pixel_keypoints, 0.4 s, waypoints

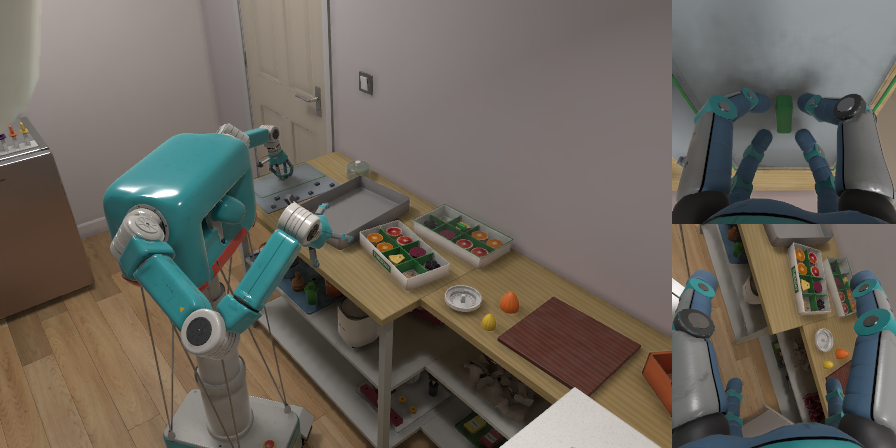R -36 27 1370, 19 12 97, 97 15 -21, 126, tips 0 -73 123, 72 0 123, 0 72 123, -72 0 123. L -227 -216 2446, 24 73 64, -96 7 28, 36, tips 0 25 123, 24 0 123, 0 -25 123, -24 0 123. Base. Camera 1172, -3 -84 -54

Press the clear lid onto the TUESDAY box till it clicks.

R473506500 L440393502443428501452426502t500495500i496500500m500505500r505500500 B500500500
